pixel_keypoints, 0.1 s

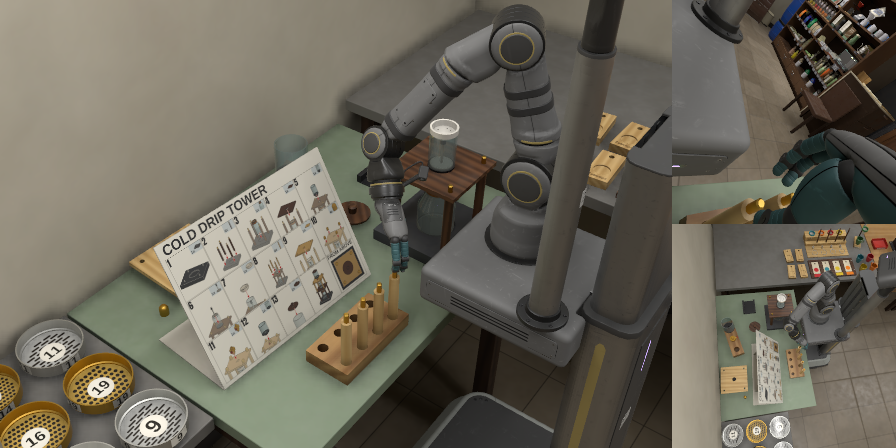R 113 65 1586, 2 81 59, 10 59 -80, 34, tips 13 16 105, 20 63 105, 5 62 105. Base. Camera 1237, -1 -77 -63

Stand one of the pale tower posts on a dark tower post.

R561476502557541501561566504t500500500i500500500m500500500 B500500500
